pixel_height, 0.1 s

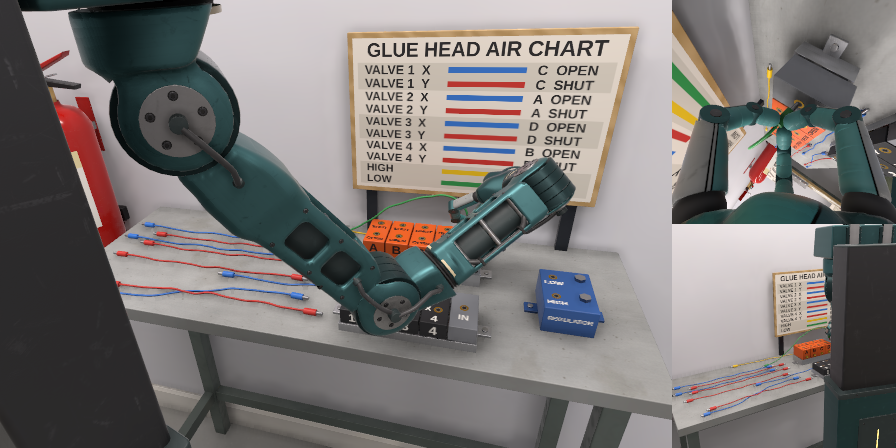R 225 430 748, -35 77 54, -57 28 -77, 8, tips 0 -14 136, 8 4 133, -12 7 136. Base. Camera 534, -3 48 87, 100 5 0

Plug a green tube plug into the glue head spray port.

R465225102500500500492t500503498i501500501m504498497 B500500500
